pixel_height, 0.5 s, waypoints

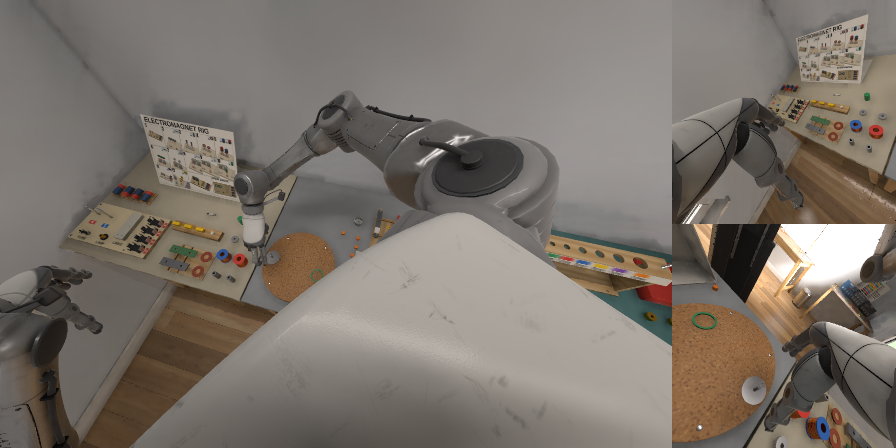R -246 720 321, -5 100 -1, -1 -1 -100, 102, tips 9 -9 133, 25 108 136, 7 109 135, -11 43 71. L -475 448 88, 0 100 0, 69 0 -72, 104, tips 9 10 133, 25 -112 135, 6 -113 135, -11 -113 131. Base. Head -44 60. Camera 840, 0 87 50, 100 0 0

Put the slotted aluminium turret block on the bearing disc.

R269239166496493513495t501506501i500499499m500498500r500500500 L087299392 B501500500 E501500
